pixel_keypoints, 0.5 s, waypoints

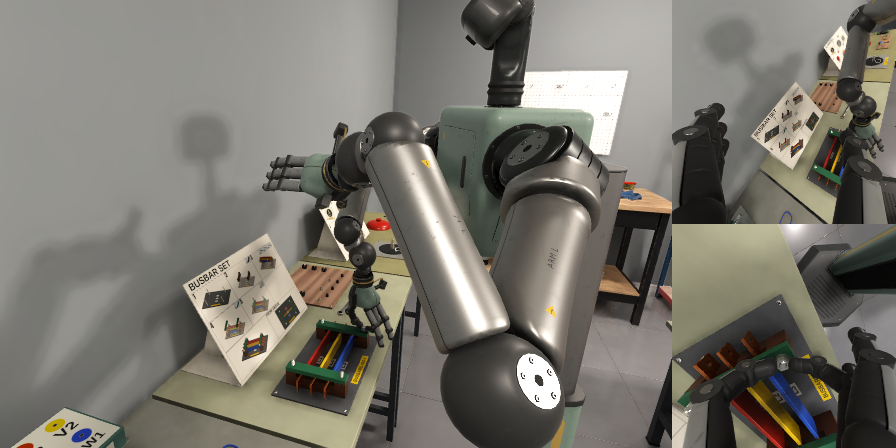R 84 310 1142, 5 96 28, 73 16 -66, 11, tips 0 -16 129, 23 78 145, 0 12 131, -23 77 145. L -54 -66 749, -39 9 91, 88 34 34, 126, tips 0 76 145, 23 -74 147, 0 -74 147, -23 -74 147. Base. Camera 1548, 1 -95 -31

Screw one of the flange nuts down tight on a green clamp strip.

R528601501528654499527659500t500507496i500500500m500489494r500500500 L495428500 B500500500
